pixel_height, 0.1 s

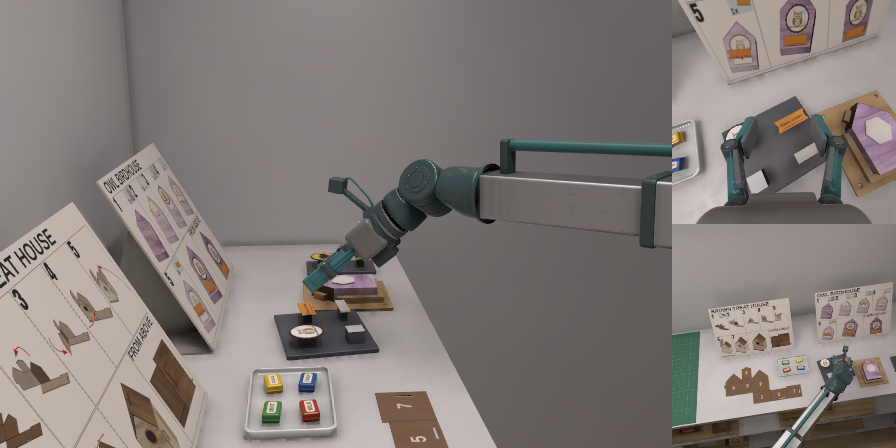R -28 350 1072, -73 66 21, 27 0 96, 67. Camera 442, 0 24 97, 100 0 0

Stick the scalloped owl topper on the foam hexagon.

R308290088500491500500
